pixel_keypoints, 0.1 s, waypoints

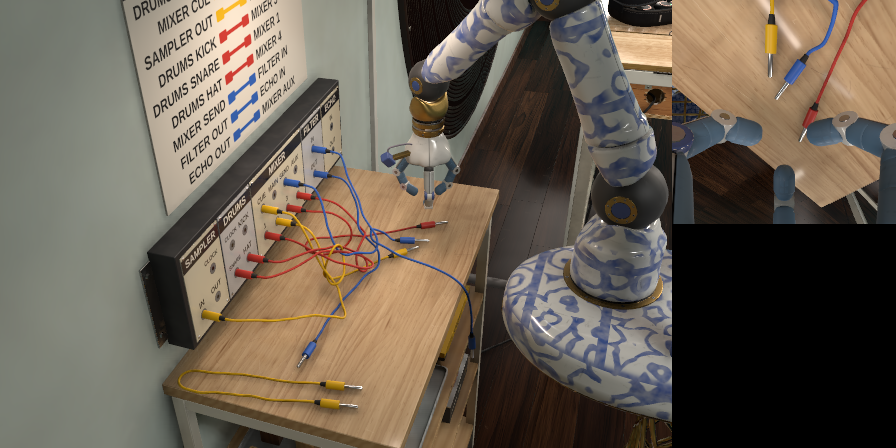R 180 -52 1477, 5 83 56, 3 -56 83, 40, tips 0 -27 133, 24 14 133, -24 14 132. Base. Camera 896, -5 -83 -56

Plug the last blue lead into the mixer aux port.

R580384502581474504579453499t500505500i497498500m503498500 B500500500
